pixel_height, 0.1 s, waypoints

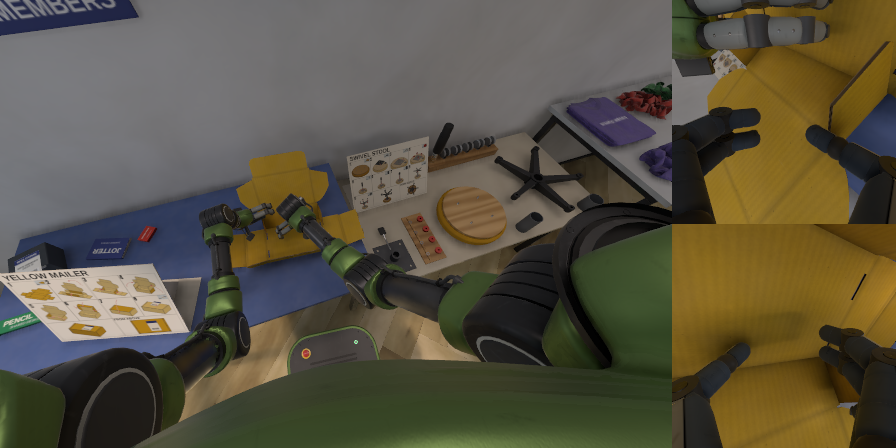R -185 869 456, -44 90 0, -77 -38 -52, 68, tips 0 -43 143, 12 42 144, -12 43 144. L -262 794 497, 63 53 56, -65 76 1, 40, tips 0 28 129, 12 -29 131, -12 -29 131. Base. Camera 903, 0 87 49, 100 0 0

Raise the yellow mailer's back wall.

R291233018496499503518t500483500i500500500m500500500 L269218104499499499501t500502501i500500500m500500500 B500500500
